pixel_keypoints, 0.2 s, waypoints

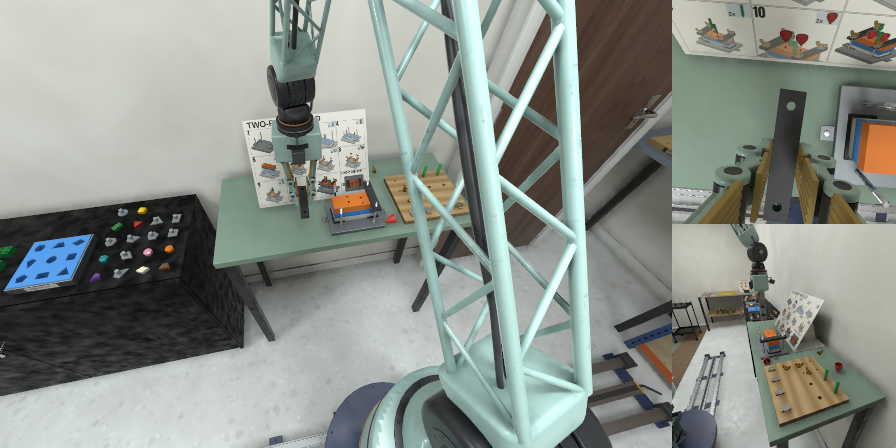R -102 -85 844, -1 65 76, 99 -10 10, 25. Camera 726, 0 -64 -76

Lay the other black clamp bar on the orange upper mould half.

R479401494476449496487447495
